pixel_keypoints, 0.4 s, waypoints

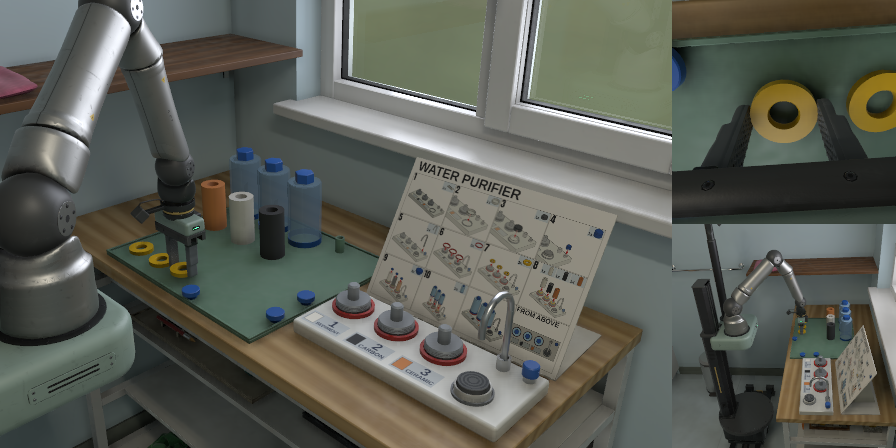R -324 88 1546, -2 91 42, -73 -30 61, 53. Base. Camera 765, 2 -91 -42

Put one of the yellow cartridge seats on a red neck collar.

R396476443410566445388550444 B500500500
